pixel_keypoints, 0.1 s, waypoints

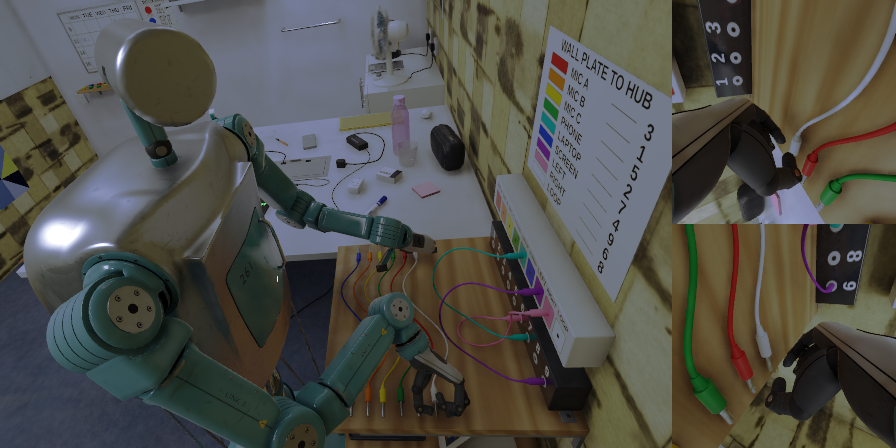R 196 369 733, -7 100 -6, 100 6 -5, 10, tips 18 29 106, 18 65 108, 6 43 74. L 227 73 1109, 3 17 98, -100 -6 4, 8, tips 18 -30 107, 18 -63 108, 6 -44 74. Base. Camera 778, -15 -78 -60

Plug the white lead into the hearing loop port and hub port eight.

R604686526592778526610780525t500500500i500500500m500499500 L586535508572541507584542506t500500501i500500499m500500500 B501500500
